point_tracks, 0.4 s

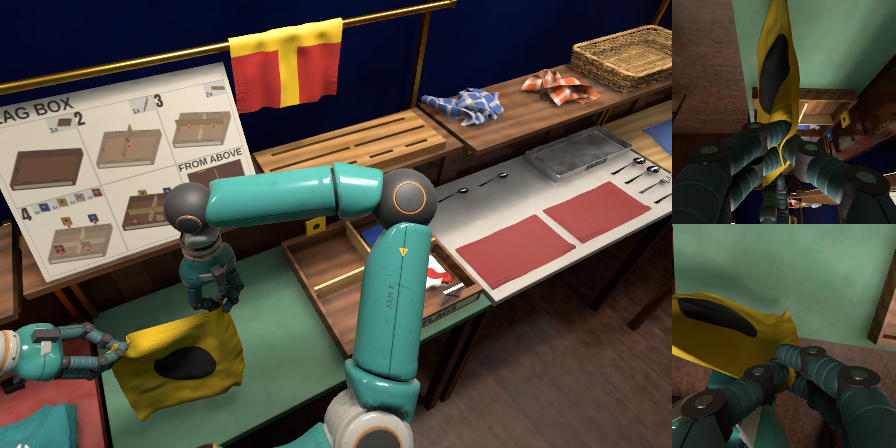R -210 143 765, -3 70 71, 77 -44 47, 0, tips 0 -5 146, 12 2 147, -12 7 147. L -368 207 708, 55 20 81, -53 -66 53, 0, tips 0 5 146, 12 -2 146, -12 -5 148. Base. Camera 1795, 2 -70 -71
0: (205.6, 259.5, 0.680)
1: (213.0, 305.6, 0.760)
2: (223.0, 299.7, 0.770)
3: (0.000, -0.005, 0.146)
4: (0.012, 0.002, 0.147)
5: (-0.012, 0.007, 0.147)
10: (31.1, 350.8, 0.611)
11: (111.1, 343.1, 0.713)
12: (114.2, 353.0, 0.702)
13: (0.000, 0.005, 0.146)
14: (0.012, -0.002, 0.146)
15: (-0.012, -0.005, 0.148)
base: (0.000, 0.000, 0.000)

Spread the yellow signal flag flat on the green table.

0: (206.0, 261.1, 0.680)
1: (212.7, 306.9, 0.760)
2: (223.2, 301.9, 0.769)
3: (0.000, 0.007, 0.141)
4: (0.012, -0.006, 0.143)
5: (-0.012, -0.002, 0.144)
10: (27.0, 349.3, 0.602)
11: (107.3, 342.0, 0.706)
12: (109.9, 352.7, 0.696)
13: (0.000, -0.008, 0.140)
14: (0.012, 0.006, 0.143)
15: (-0.012, 0.007, 0.142)
